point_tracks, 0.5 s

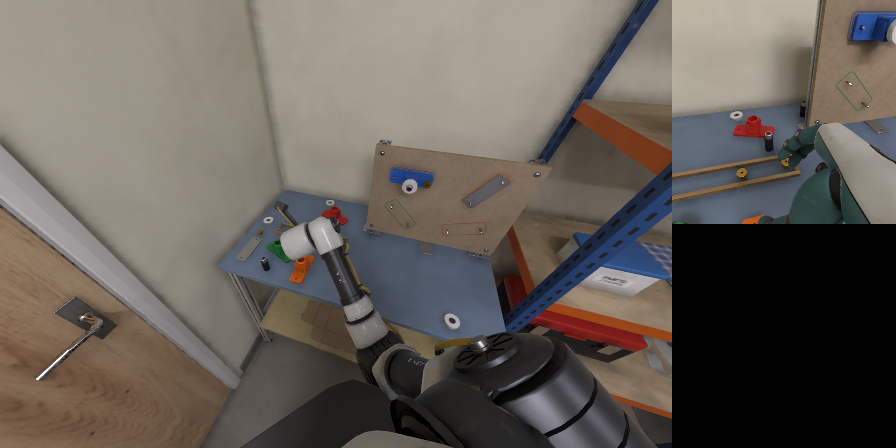R -83 29 748, -34 27 90, 75 -50 43, 62, tips 15 8 124, 24 85 125, 6 85 125, -10 40 67, -21 39 60. Base. Head -30 42. Camera 1544, 0 -74 -67
0: (320.4, 222.0, 0.640)
1: (300.1, 238.2, 0.730)
2: (319.9, 225.5, 0.766)
3: (0.015, 0.008, 0.124)
4: (0.024, 0.085, 0.125)
5: (0.006, 0.085, 0.125)
6: (-0.010, 0.040, 0.067)
7: (-0.021, 0.039, 0.060)
base: (0.000, 0.000, 0.000)
head: (-0.521, 0.732)

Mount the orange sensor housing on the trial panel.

0: (312.5, 221.3, 0.658)
1: (296.1, 243.0, 0.742)
2: (313.9, 228.7, 0.782)
5: (0.006, 0.086, 0.125)
7: (-0.020, 0.039, 0.059)
base: (0.000, 0.000, -0.001)
